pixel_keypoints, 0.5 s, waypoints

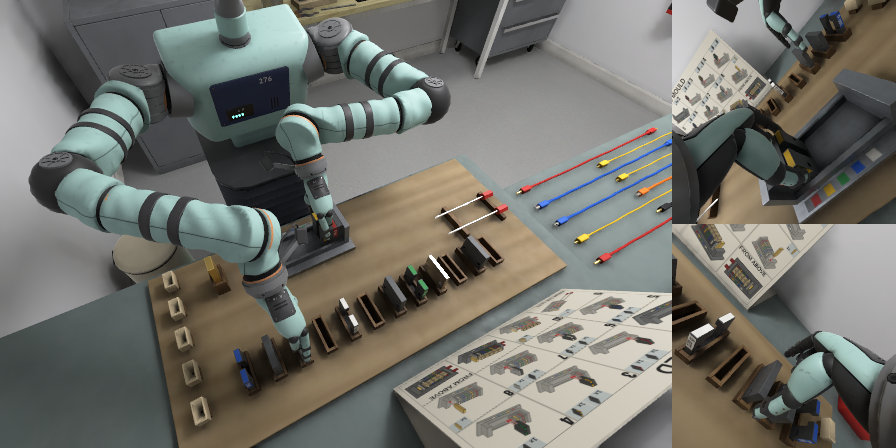R -67 183 553, 0 59 81, 45 72 -53, 53, tips 13 -5 104, 12 84 105, 5 37 62. L -33 2 703, 1 60 80, -46 -71 53, 35, tips 13 -7 104, 13 -72 105, 5 -38 53. Camera 646, -1 -59 -81

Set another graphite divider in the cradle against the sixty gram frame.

R453630545455649527467688549t500513500i500484500m500500499 L481441497477485500491515495t500502500i500497500m500500500
